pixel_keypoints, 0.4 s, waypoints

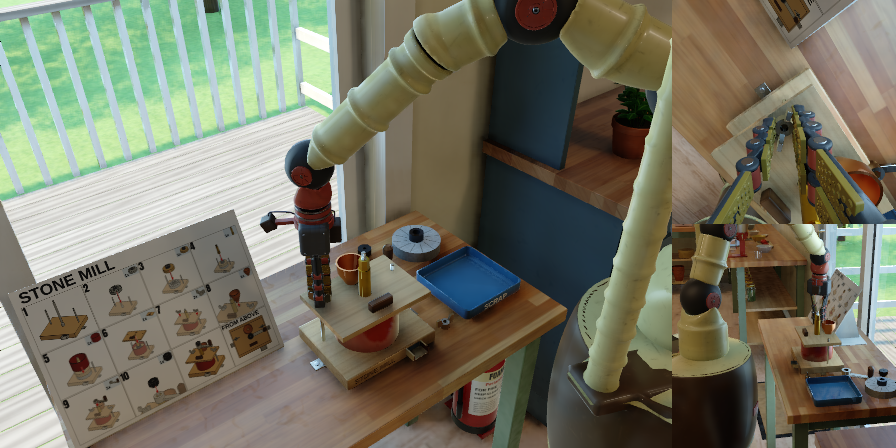R -31 132 1119, 4 83 56, -3 -56 83, 17. Camera 892, -5 -82 -56

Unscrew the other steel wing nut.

R479526500489606507477597493
